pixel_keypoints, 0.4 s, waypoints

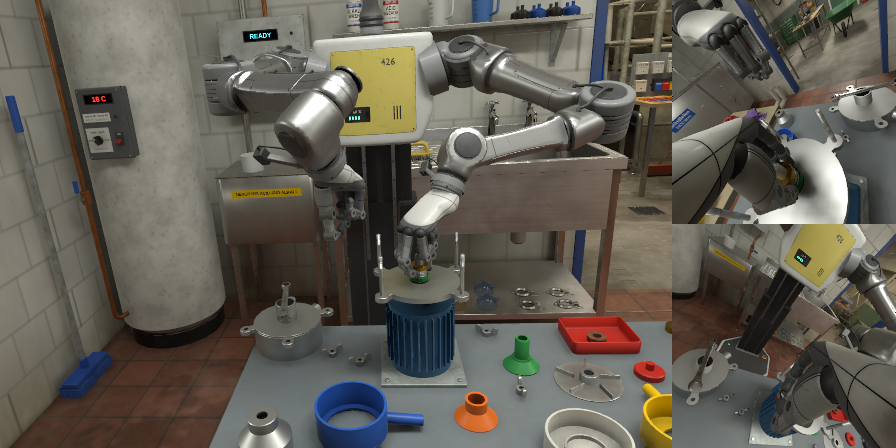R 5 21 861, 7 94 33, 43 -32 84, 1, tips 18 39 122, 19 64 123, 7 48 71, -11 45 62. L 156 81 931, 7 94 33, 77 -26 59, 24, tips 15 -28 134, 27 -67 135, 7 -69 135, -11 -46 60. Base. Camera 602, -7 -94 -32

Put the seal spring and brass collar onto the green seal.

R497416500500518502503514497t498504499i501496498m500500500r500500500 L580473501591556506570571496t499508500i499488500m500489501r500502505 B500500500
